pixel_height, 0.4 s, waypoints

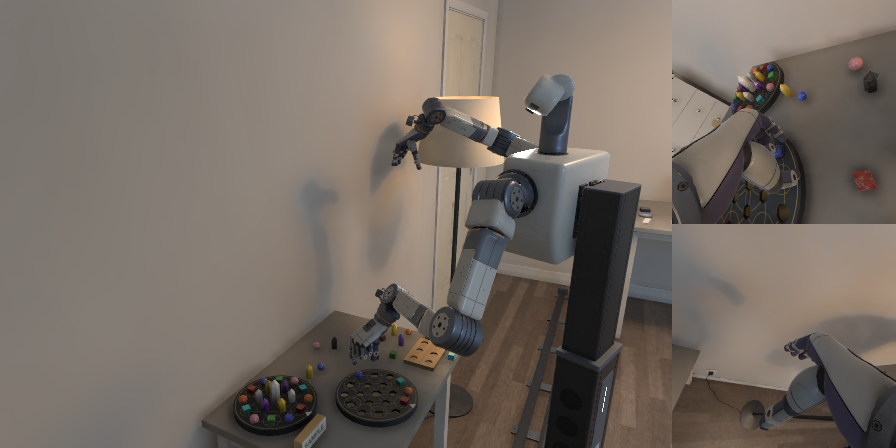R 251 313 1724, 0 100 0, -66 0 75, 96, tips 15 -12 123, 21 106 124, 4 106 125, -13 107 122, -28 104 102. L 67 830 1266, 0 100 0, 96 0 30, 29, tips 15 -16 124, 15 -77 125, 7 -44 74, -10 -40 66, -21 -39 59. Camera 886, -1 30 95, 100 2 0

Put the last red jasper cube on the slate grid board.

R405164572 L373345050500531500501t500501500i500500500m500500500r500500499l500500500
